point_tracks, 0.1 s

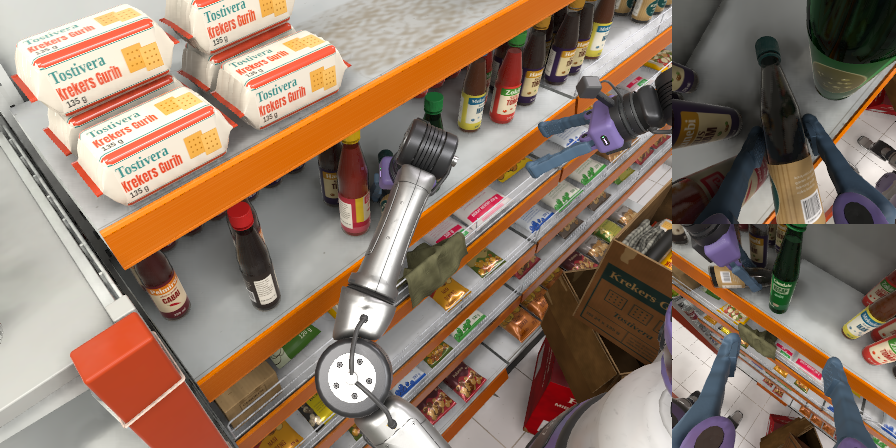R 344 -127 806, -65 24 73, 42 -68 60, 100. L 103 -57 879, -11 23 97, 99 4 11, 45. Camera 1952, -7 -68 -73
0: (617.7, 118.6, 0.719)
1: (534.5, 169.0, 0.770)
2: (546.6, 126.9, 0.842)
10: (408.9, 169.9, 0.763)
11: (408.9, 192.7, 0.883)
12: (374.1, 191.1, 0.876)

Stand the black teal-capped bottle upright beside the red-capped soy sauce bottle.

0: (618.4, 118.8, 0.718)
1: (535.0, 169.2, 0.769)
2: (547.1, 127.0, 0.841)
10: (418.2, 167.7, 0.744)
11: (410.5, 189.2, 0.864)
12: (380.6, 186.5, 0.855)
